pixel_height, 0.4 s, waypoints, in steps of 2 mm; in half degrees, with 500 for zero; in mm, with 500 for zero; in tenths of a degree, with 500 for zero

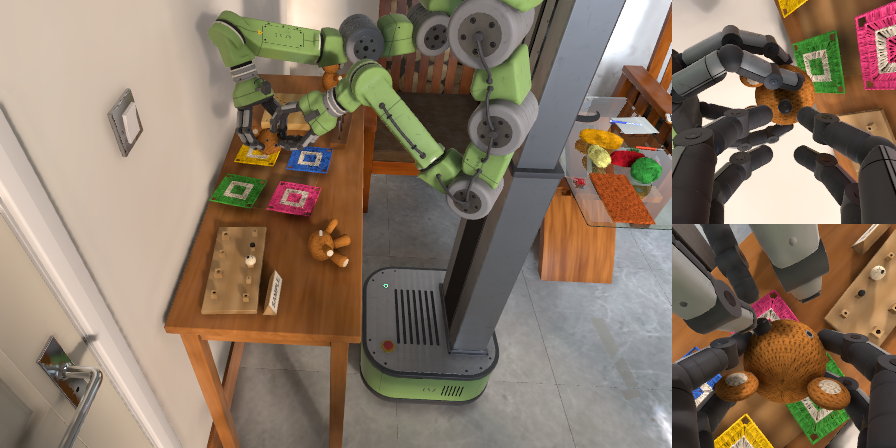R -153 661 971, 31 89 -34, -75 0 -67, 48, tips 19 -31 146, 18 33 146, -18 32 145, -18 -30 145. L -113 621 939, -75 63 21, 50 74 -44, 18, tips 18 17 147, 18 -17 147, -18 -17 146, -18 17 147. Base. Camera 1643, 1 70 72, 100 -2 0

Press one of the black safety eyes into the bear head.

R268139491500500500485t499546472i505438459m505439461r504559458 L282132511500500500488t500494500i500505500m500505500r500495500 B500500500
